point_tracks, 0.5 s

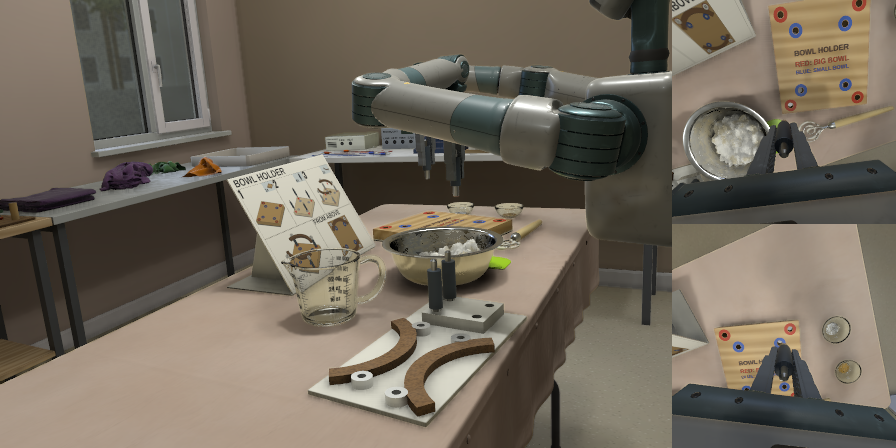R 278 -193 1865, 9 97 21, 86 -19 48, 25. L 303 -125 1547, 8 97 22, 69 -21 69, 25. Base. Camera 445, -8 -97 -22
0: (423.3, 120.7, 1.839)
1: (419.9, 161.2, 1.854)
2: (431.4, 159.2, 1.876)
10: (452.5, 126.2, 1.521)
11: (459.1, 172.4, 1.562)
12: (449.3, 175.1, 1.531)
base: (0.000, 0.000, 0.000)

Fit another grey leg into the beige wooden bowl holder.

0: (423.2, 120.3, 1.838)
1: (423.0, 160.2, 1.859)
2: (428.1, 159.3, 1.869)
10: (452.3, 125.9, 1.519)
11: (457.9, 172.4, 1.557)
12: (450.2, 174.6, 1.533)
base: (0.013, -0.026, -0.005)
